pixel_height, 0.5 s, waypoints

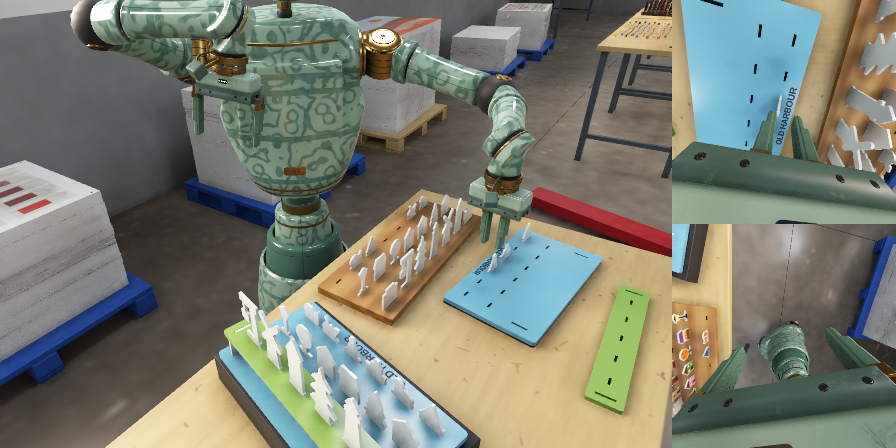R -223 315 878, -16 99 -3, -96 -15 25, 110. L 310 536 812, 0 100 0, -72 0 69, 22. Base. Camera 627, -2 52 86, 100 3 0

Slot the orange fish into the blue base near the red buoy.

R226133312 L440217141500500500500 B500500499
